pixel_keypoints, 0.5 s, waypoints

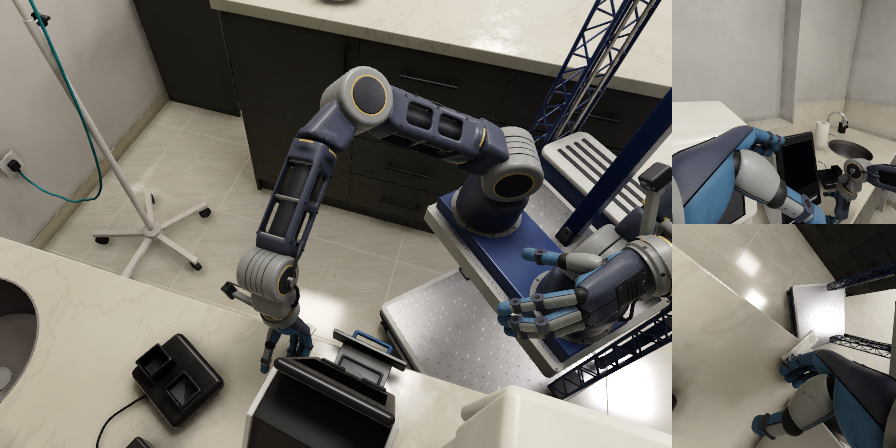R -104 251 787, -26 95 17, 57 1 82, 57, tips 13 4 105, 18 75 105, 3 74 105, -10 74 102. L 206 65 483, -77 1 64, 52 -57 64, 81, tips 13 10 103, 18 -89 104, 3 -89 105, -11 -90 102. Camera 1722, 2 -57 -82

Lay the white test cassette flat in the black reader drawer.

R482555562456647539468645521t501517498i500489500m500493500r500493500 L813598500692544500670631500
